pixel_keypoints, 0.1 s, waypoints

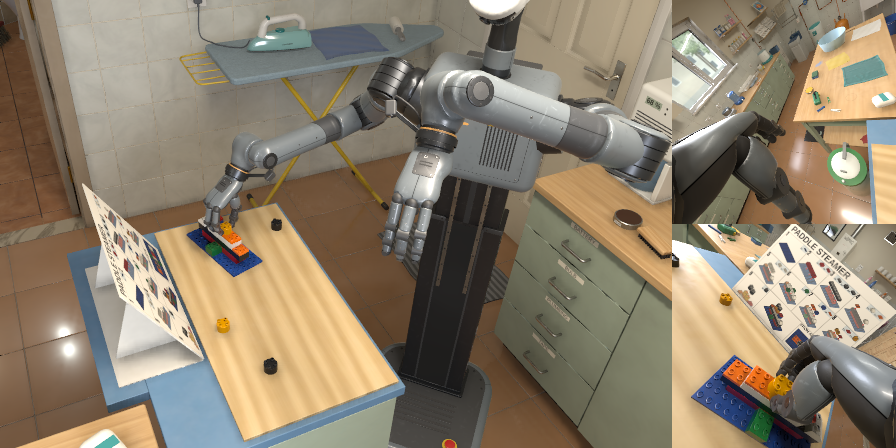R -296 6 1741, -4 81 59, -71 39 -58, 22, tips 17 25 123, 25 66 124, 6 63 124, -14 43 56. L 111 7 1057, -5 79 62, 35 -56 75, 96, tips 17 13 122, 29 -106 123, 6 -107 125, -18 -107 121. Camera 1191, 5 -79 -62

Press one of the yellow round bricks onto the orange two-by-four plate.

R386449501393501499384508504t501499500i500501501r500500500 L574413500574477500555538500
